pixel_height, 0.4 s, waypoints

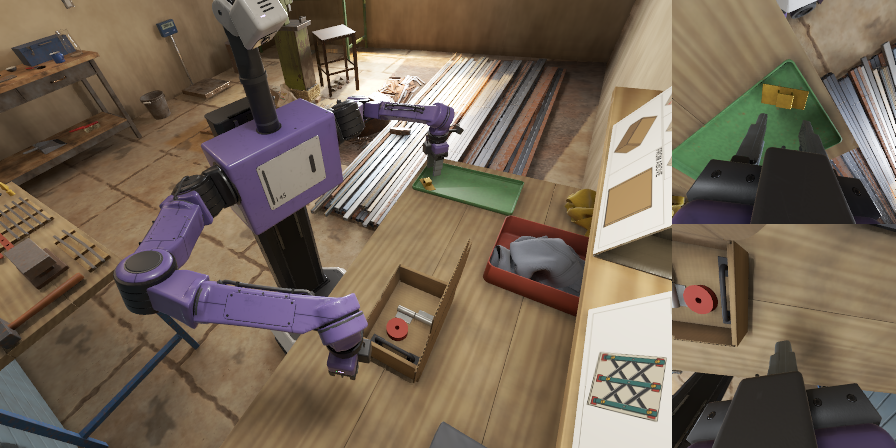R -55 678 249, 0 100 0, -23 0 -97, 0. L 279 740 984, 0 100 0, -18 0 98, 47. Base. Camera 815, -9 71 70, 99 13 0

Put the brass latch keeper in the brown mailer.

R350366137500500500501 L427180023501498500499
